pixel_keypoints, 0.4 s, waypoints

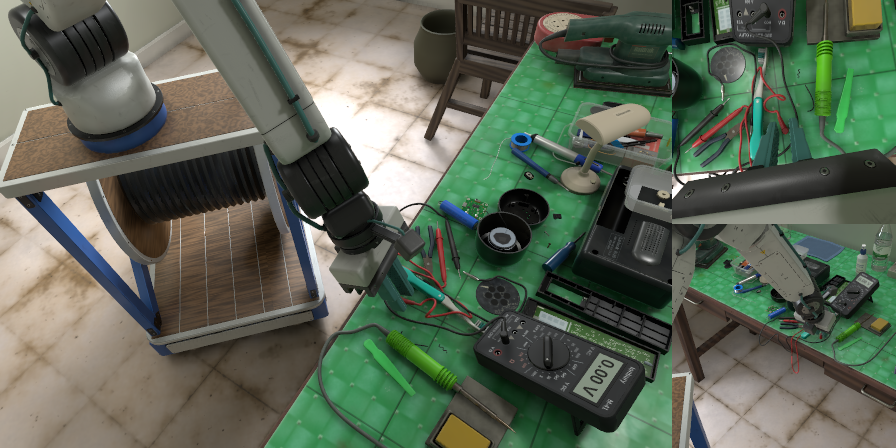R 89 99 623, 46 70 55, -47 72 -51, 16. Camera 582, -10 -62 -78

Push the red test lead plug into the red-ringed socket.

R526517500566597493560614506
